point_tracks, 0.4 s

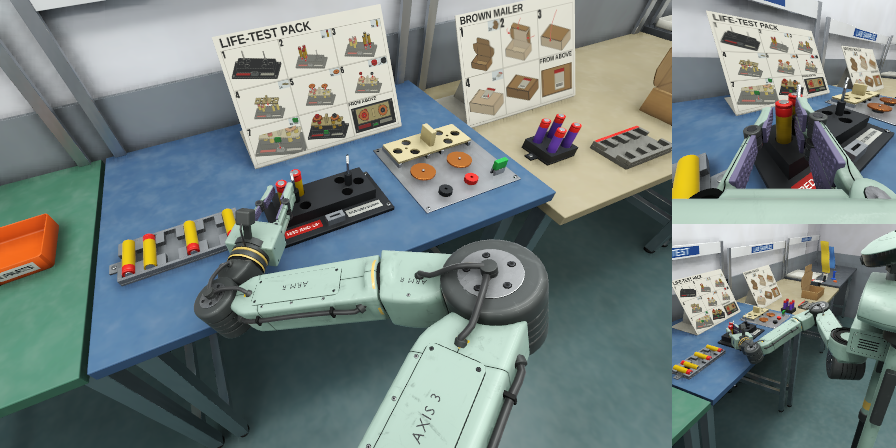R -112 -55 655, 20 -73 65, 98 12 -18, 28. Base. Camera 517, -5 -67 -74
0: (256.1, 241.9, 0.577)
1: (266.4, 193.7, 0.659)
2: (289.7, 196.2, 0.651)
base: (0.000, 0.000, 0.000)

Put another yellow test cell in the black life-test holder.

0: (241.2, 243.6, 0.547)
1: (253.8, 199.2, 0.640)
2: (277.5, 200.6, 0.631)
